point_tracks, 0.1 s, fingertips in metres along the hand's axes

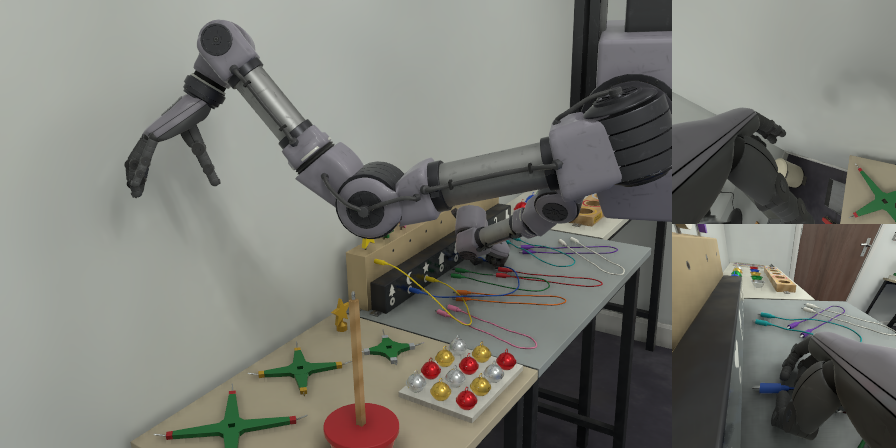R 409 107 2025, -12 71 70, 94 -15 32, 5, tips 16 32 107, 22 61 110, 5 44 74, -11 40 66, -27 38 60. L -249 -64 1141, 9 97 24, 98 -13 15, 96, tips 15 12 123, 26 -105 124, 5 -106 125, -16 -106 122, -40 -102 103. Base. Camera 806, -6 -94 -34
0: (494.8, 231.2, 1.942)
1: (478.9, 262.3, 2.021)
2: (486.9, 260.8, 2.029)
3 thumb: (0.016, 0.032, 0.107)
4 index: (0.022, 0.061, 0.110)
5 middle: (0.005, 0.044, 0.074)
6 ring: (-0.011, 0.040, 0.066)
7 little: (-0.027, 0.038, 0.060)
10: (164.2, 104.8, 1.113)
11: (212.6, 177.9, 1.150)
12: (137.2, 186.6, 1.133)
13 thumb: (0.015, 0.012, 0.123)
14 index: (0.026, -0.105, 0.124)
15 middle: (0.005, -0.106, 0.125)
16 ring: (-0.016, -0.106, 0.122)
17 little: (-0.040, -0.102, 0.103)
base: (0.000, 0.000, 0.000)

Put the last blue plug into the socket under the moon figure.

0: (494.6, 232.8, 1.942)
1: (479.7, 263.7, 2.023)
2: (486.0, 262.4, 2.029)
3 thumb: (0.016, 0.035, 0.108)
4 index: (0.022, 0.056, 0.110)
6 ring: (-0.012, 0.040, 0.065)
10: (164.2, 104.7, 1.113)
11: (212.6, 177.8, 1.150)
12: (137.2, 186.5, 1.132)
base: (0.000, 0.000, 0.001)
